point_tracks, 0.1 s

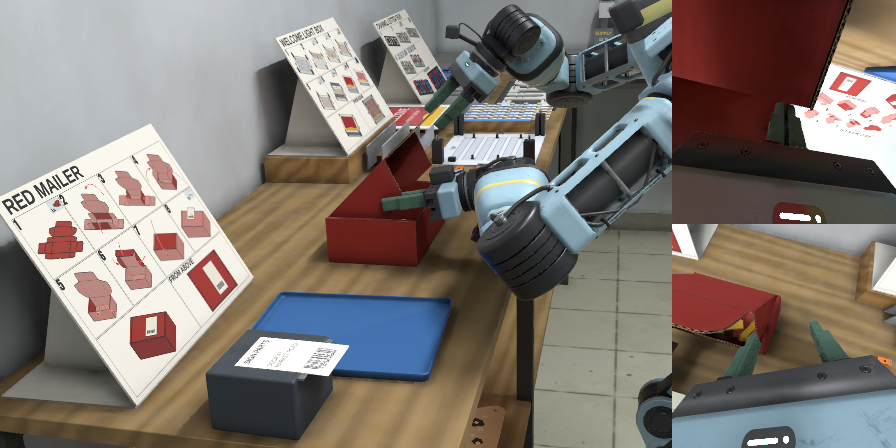R 190 -206 1672, -65 70 29, -14 -48 86, 70. L 90 -35 1469, -93 13 34, -28 35 -89, 2. Base. Camera 541, -6 -95 -31
0: (480.1, 65.7, 1.638)
1: (441.5, 122.9, 1.634)
2: (430.0, 104.9, 1.711)
10: (460.6, 191.5, 1.428)
11: (388.1, 204.0, 1.459)
12: (391.1, 199.5, 1.479)
base: (0.000, 0.000, 0.000)

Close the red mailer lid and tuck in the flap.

0: (464.2, 36.2, 1.621)
1: (440.6, 101.9, 1.617)
2: (416.1, 82.8, 1.684)
10: (460.4, 191.7, 1.428)
11: (388.1, 204.4, 1.461)
12: (390.9, 200.3, 1.478)
